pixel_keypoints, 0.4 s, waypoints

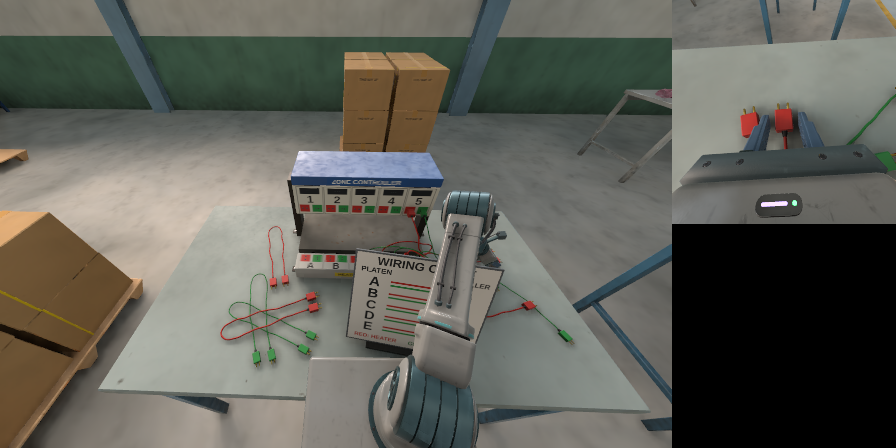R 646 145 916, 77 43 47, 4 70 -71, 40. Base. Camera 765, 0 -71 -70

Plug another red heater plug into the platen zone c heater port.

R642535500654549485657554516 B500500500
